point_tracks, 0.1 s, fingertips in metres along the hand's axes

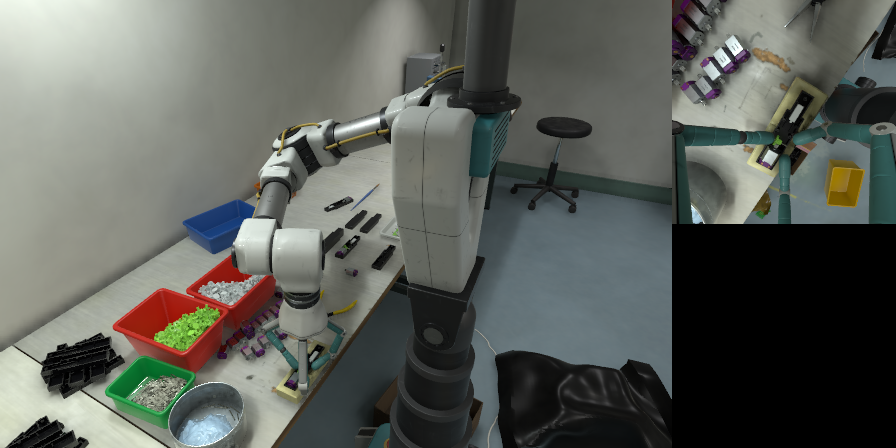R -57 296 807, -1 86 52, 88 25 -40, 27, tips 0 -21 167, 16 11 167, -17 11 166. Base. Camera 657, -2 -87 -50
0: (302.9, 333.1, 0.745)
1: (294.4, 374.0, 0.816)
2: (315.5, 383.9, 0.797)
3 thumb: (0.000, -0.021, 0.167)
4 index: (0.016, 0.011, 0.167)
5 middle: (-0.017, 0.011, 0.166)
base: (0.000, 0.000, 0.000)

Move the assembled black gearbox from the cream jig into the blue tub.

0: (303.1, 331.5, 0.743)
1: (295.0, 372.8, 0.814)
2: (315.3, 382.3, 0.796)
3 thumb: (0.000, -0.018, 0.165)
4 index: (0.016, 0.009, 0.166)
5 middle: (-0.017, 0.010, 0.166)
